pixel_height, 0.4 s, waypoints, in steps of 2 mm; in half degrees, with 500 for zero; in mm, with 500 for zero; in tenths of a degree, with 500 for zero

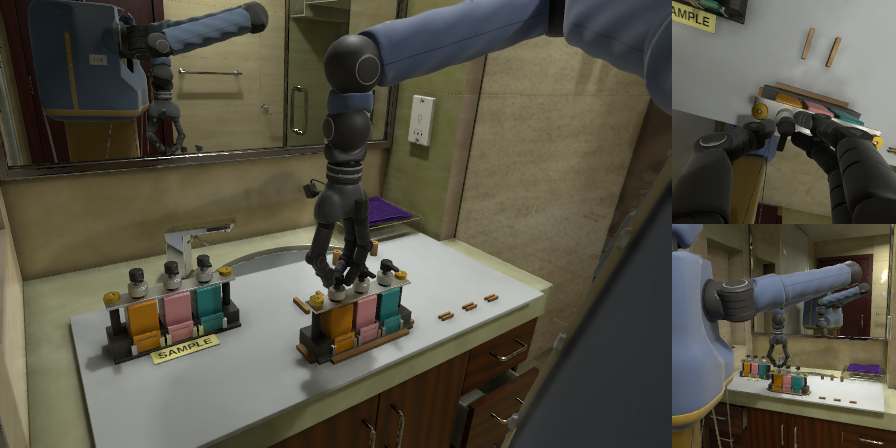R 25 375 707, 0 100 0, 68 0 73, 20, tips 0 -22 176, 15 22 178, -15 21 178. Base. Camera 1348, 2 37 93, 100 -6 0

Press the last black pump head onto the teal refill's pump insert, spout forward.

R336269489500500500524t500486500i500512500m500513500 B500500499
